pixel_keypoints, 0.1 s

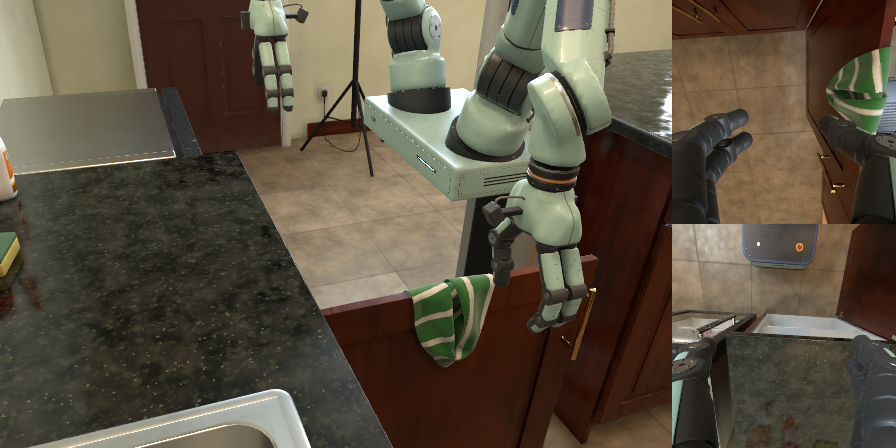R -138 -280 1205, -2 87 50, 34 48 -81, 152, tips 0 -92 177, 15 90 178, -15 90 178. L 265 100 823, -3 87 50, -34 -48 81, 80, tips 0 52 177, 15 -51 178, -15 -50 178. Camera 1466, 2 -87 -50

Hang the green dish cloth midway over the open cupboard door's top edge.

done
